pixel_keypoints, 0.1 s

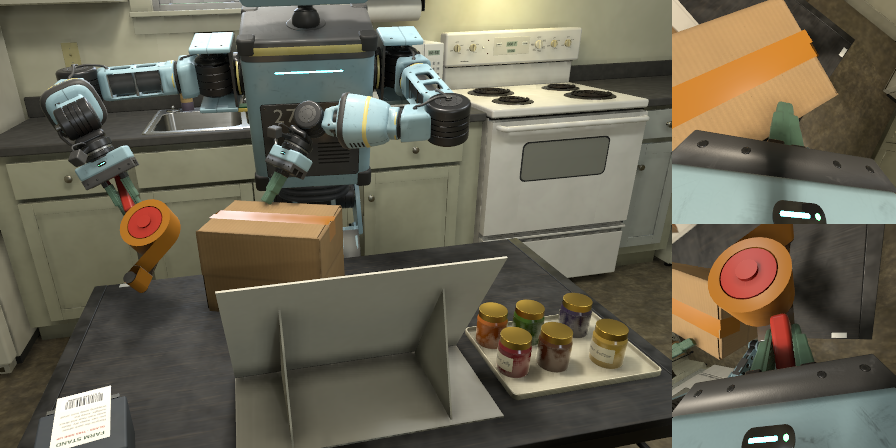R -439 -35 1112, 44 87 23, -88 47 -7, 22. L -157 -60 1192, -48 88 -4, -59 -29 75, 0. Base. Camera 1362, -3 -92 -39

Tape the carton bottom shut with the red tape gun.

R273423513298498489290503488 L456398501430463503434467503 B500500500
